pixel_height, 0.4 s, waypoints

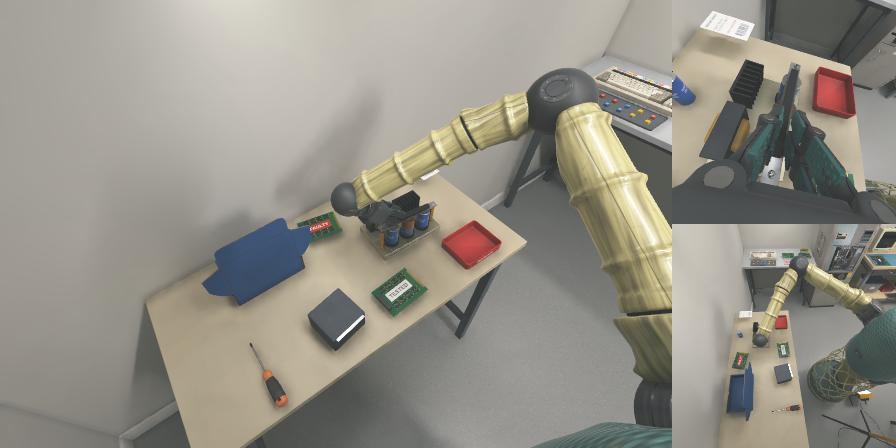R 111 813 689, 60 73 34, 50 0 -87, 13. Base. Camera 970, -7 77 63, 100 9 0

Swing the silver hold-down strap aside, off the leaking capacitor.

R411226157500452500487 B500500500
